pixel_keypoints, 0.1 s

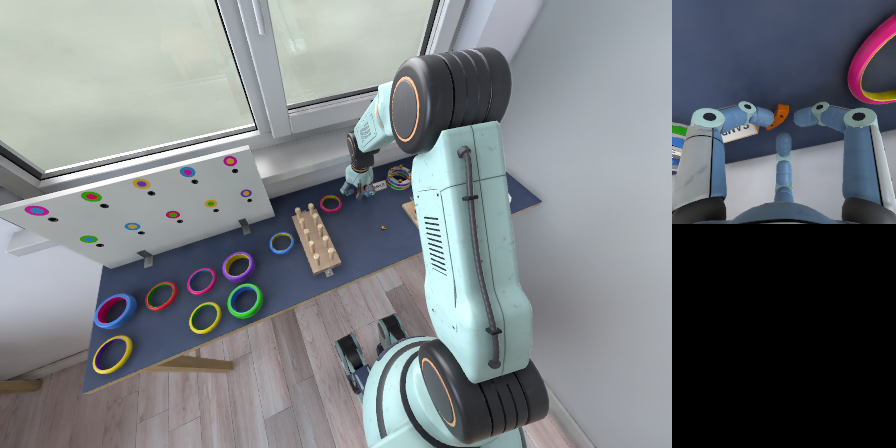R 79 -127 837, 2 36 93, -85 -49 21, 26, tips 0 -21 133, 18 10 132, -18 10 132. Base. Camera 640, 0 -56 -83

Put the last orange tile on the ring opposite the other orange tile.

R522423513523453513516447510t500500500i500500500m500500500 B500500500
